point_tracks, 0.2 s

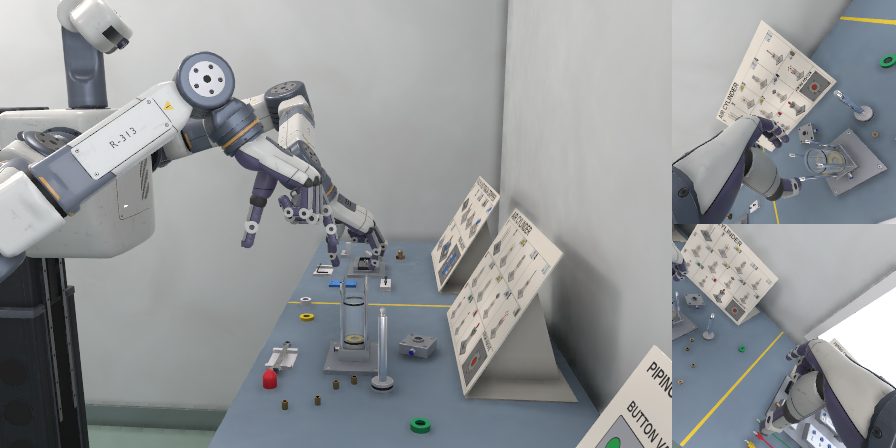R -58 18 804, 1 98 20, 100 -3 8, 69, tips 15 -11 123, 15 102 125, 6 44 75, -10 40 68, -21 39 62. L 36 72 1185, 3 87 49, -99 -2 10, 56, tips 15 -11 124, 24 -82 125, 6 -82 125, -10 -41 66, -21 -39 60. Base. Camera 517, -1 -98 -20
0: (288.7, 145.0, 0.779)
1: (257.1, 237.6, 0.800)
2: (324.6, 235.7, 0.807)
3: (0.015, -0.011, 0.123)
4: (0.015, 0.102, 0.125)
5: (0.006, 0.044, 0.075)
6: (-0.010, 0.040, 0.068)
7: (-0.021, 0.039, 0.062)
10: (352.3, 205.4, 1.126)
11: (334.0, 259.6, 1.188)
12: (372.9, 260.6, 1.181)
13: (0.015, -0.011, 0.124)
14: (0.024, -0.082, 0.125)
15: (0.006, -0.082, 0.125)
16: (-0.010, -0.041, 0.066)
17: (-0.021, -0.039, 0.060)
base: (0.000, 0.000, 0.000)

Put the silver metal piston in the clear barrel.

0: (294.3, 149.0, 0.791)
1: (270.9, 239.8, 0.813)
2: (321.8, 238.3, 0.819)
3: (0.015, 0.004, 0.124)
4: (0.015, 0.087, 0.126)
5: (0.006, 0.044, 0.074)
6: (-0.010, 0.040, 0.066)
7: (-0.021, 0.039, 0.060)
10: (352.0, 202.3, 1.139)
11: (333.7, 256.3, 1.201)
12: (372.1, 257.4, 1.193)
13: (0.015, -0.011, 0.125)
